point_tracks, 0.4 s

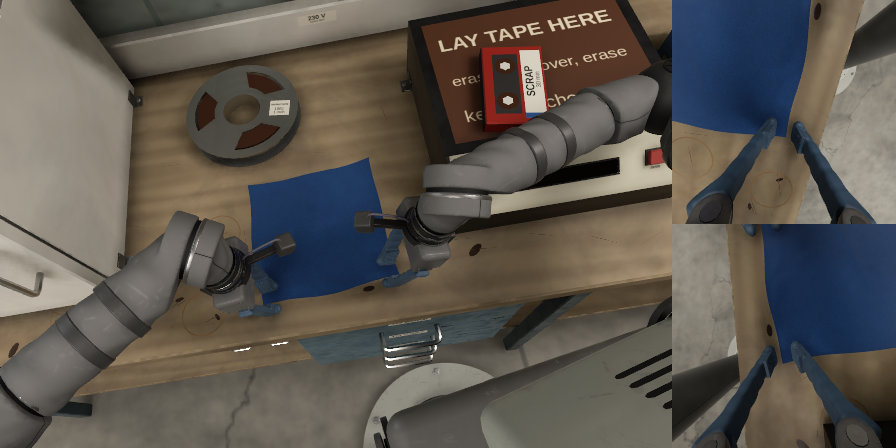R 92 76 798, -23 46 86, -20 -88 43, 23. L -114 125 803, 25 37 89, 19 88 -42, 24. Camera 781, -11 -41 -90
0: (416.4, 237.2, 0.695)
1: (392.8, 280.7, 0.789)
2: (386.5, 256.8, 0.807)
10: (236.3, 277.5, 0.696)
11: (269.1, 309.3, 0.793)
12: (265.6, 284.7, 0.812)

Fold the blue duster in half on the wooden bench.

0: (416.5, 237.9, 0.699)
1: (391.1, 274.9, 0.797)
2: (388.3, 263.8, 0.806)
10: (236.6, 277.7, 0.700)
11: (268.6, 303.1, 0.802)
12: (267.1, 291.9, 0.811)
